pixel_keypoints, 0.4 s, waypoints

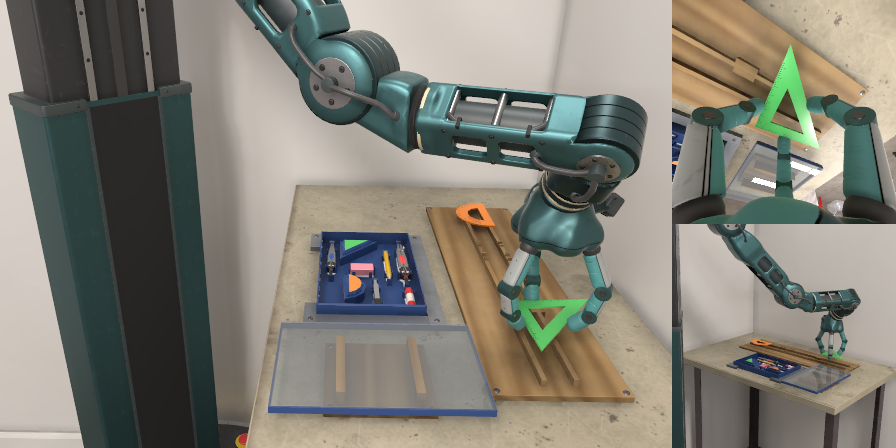R 246 103 707, -2 91 41, 0 41 -91, 57, tips 0 -35 152, 33 19 152, -32 18 152. Base. Camera 427, 2 -91 -41

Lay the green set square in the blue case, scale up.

R619435618609536607609573639t500506499i490494497m508497498
